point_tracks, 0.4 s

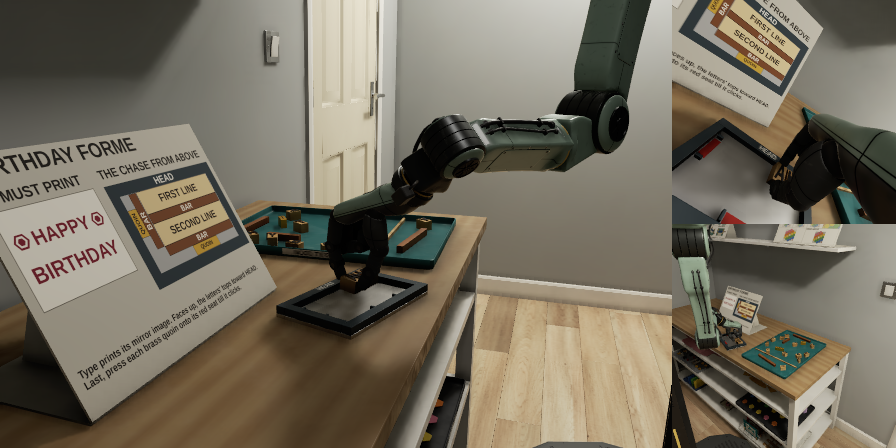R 27 79 966, -11 94 33, -79 -28 55, 13, tips 19 34 149, 20 78 150, 9 54 76, -14 51 68. Base. Camera 349, 0 -97 -24
0: (361.3, 200.5, 0.927)
1: (360.2, 276.1, 0.957)
2: (343.6, 269.3, 0.975)
3: (0.019, 0.034, 0.149)
4: (0.020, 0.078, 0.150)
5: (0.009, 0.054, 0.076)
6: (-0.014, 0.051, 0.068)
base: (0.000, 0.000, 0.000)

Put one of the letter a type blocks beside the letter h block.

0: (363.0, 201.1, 0.931)
1: (358.6, 275.1, 0.964)
2: (348.5, 270.9, 0.975)
3: (0.020, 0.045, 0.146)
4: (0.022, 0.067, 0.147)
5: (0.008, 0.053, 0.076)
6: (-0.013, 0.051, 0.068)
